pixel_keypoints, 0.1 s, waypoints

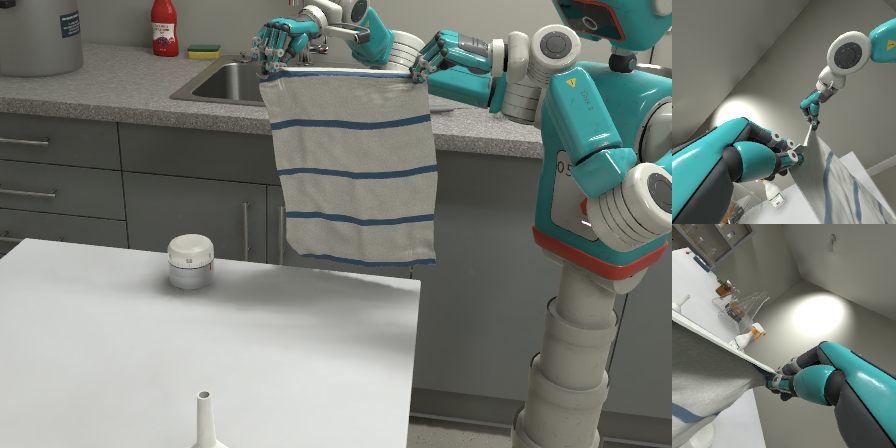R -80 -199 961, -38 92 -6, -53 -27 -80, 0, tips 10 28 83, 11 36 84, 4 27 83, -8 28 80, -18 45 72. L 102 -191 930, -74 45 50, 66 63 41, 0, tips 13 -28 83, 16 -34 83, 3 -27 83, -8 -29 81, -18 -30 72. Camera 1452, 4 -90 -43

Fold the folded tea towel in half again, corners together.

R479140497445262496435248491t502519492i502489496m499497498r500501500l499501500 L665185502589278501580261501t499482493i497511495m500502498r500500500l500498500
